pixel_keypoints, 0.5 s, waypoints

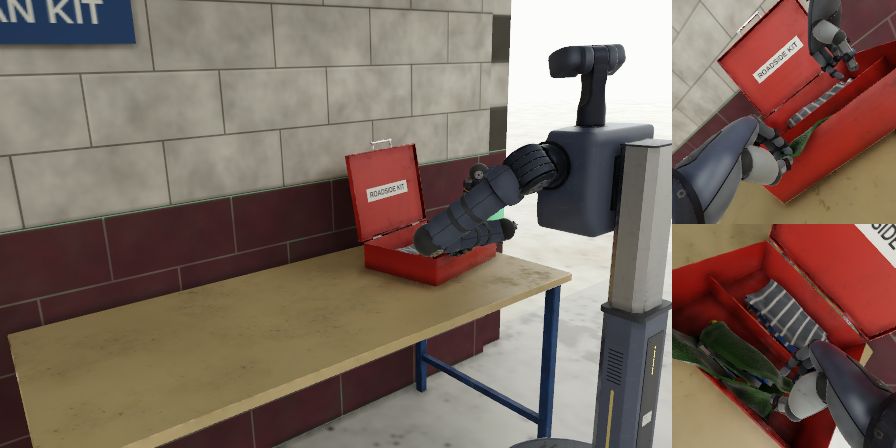R 483 23 2055, 23 97 2, -81 18 56, 17, tips 15 24 124, 15 69 125, 7 44 74, -10 40 66, -21 39 60. L 420 101 1873, -27 77 58, 59 61 -53, 0, tips 16 -45 122, 20 -58 125, 4 -56 124, -13 -53 122, -28 -54 109. Base. Camera 697, -4 -97 -25

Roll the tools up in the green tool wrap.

R623460511633504508625506510t500501500i500500500m500500499r500500500l500500499 L634502500t501491496i500509497m500502499r500499500l500500500 B500500500
